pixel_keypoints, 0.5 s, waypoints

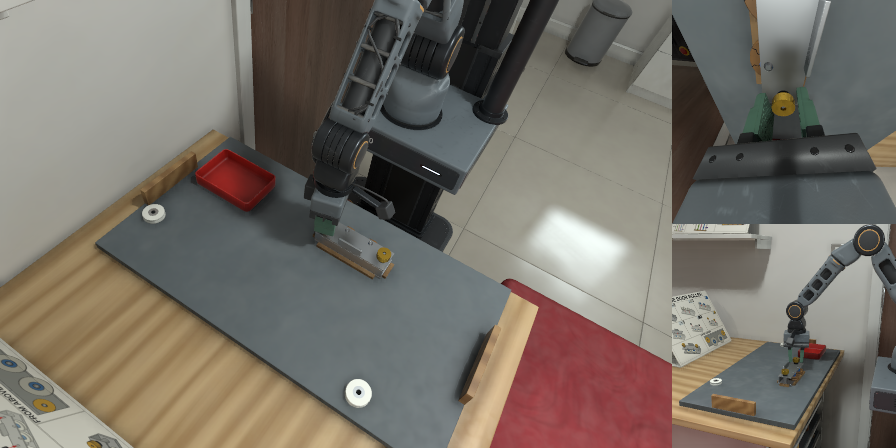R -15 -7 835, -12 61 78, -28 74 -62, 31. Camera 726, 12 -61 -78

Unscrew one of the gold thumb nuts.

R499426501505493486478492515
